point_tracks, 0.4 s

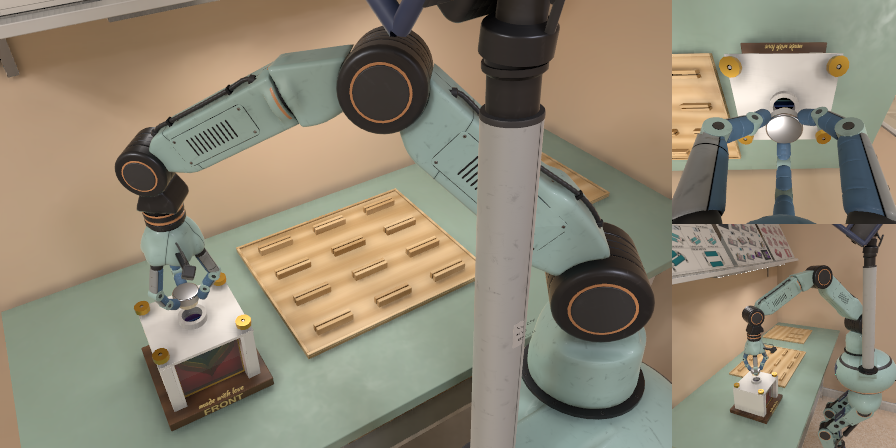R -246 111 951, 3 78 62, -100 1 4, 37, tips 0 -26 147, 23 13 146, -25 14 146. Base. Camera 876, -4 -78 -62
0: (169.5, 234.2, 0.876)
1: (202.1, 290.5, 0.950)
2: (167.6, 290.6, 0.952)
3: (0.000, -0.026, 0.147)
4: (0.023, 0.013, 0.146)
5: (-0.025, 0.014, 0.146)
base: (0.000, 0.000, 0.000)

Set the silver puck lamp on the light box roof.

0: (171.7, 239.1, 0.881)
1: (199.2, 294.7, 0.955)
2: (174.1, 294.7, 0.957)
3: (0.000, -0.018, 0.144)
4: (0.015, 0.009, 0.143)
5: (-0.015, 0.007, 0.142)
